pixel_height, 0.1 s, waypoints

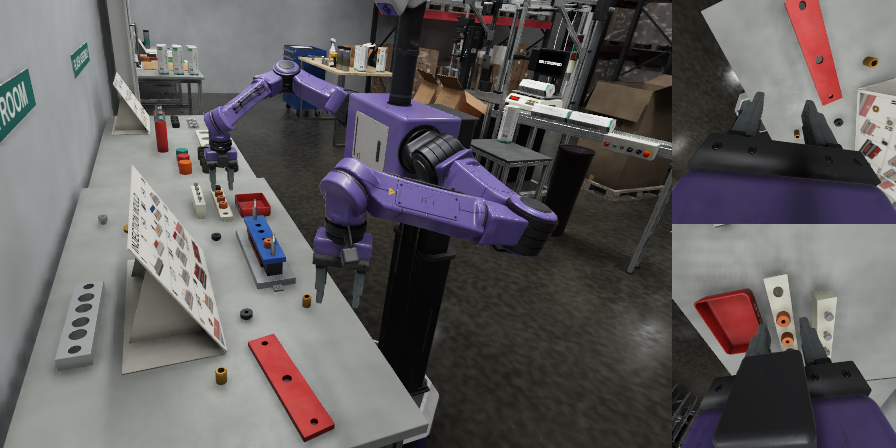R -327 533 1314, 0 100 0, -93 0 -38, 43. L 40 456 642, 0 100 0, -99 0 12, 54. Base. Camera 635, 3 44 90, 100 -8 0

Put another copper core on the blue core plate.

R222189080500500500500 L337296178500502500500 B499500500
